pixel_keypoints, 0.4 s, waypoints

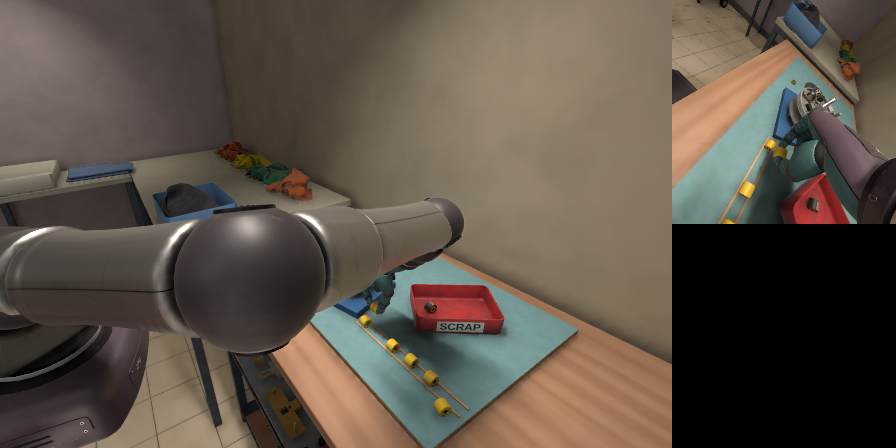R 77 157 674, 3 91 41, -61 -30 73, 4, tips 15 33 124, 16 60 125, 6 44 67, -10 40 59, -21 39 54. Base. Camera 502, -3 -91 -41

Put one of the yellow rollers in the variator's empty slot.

R525456575529539577522535564t501514496i502487496m500500497r499501498l500501498 B500500500
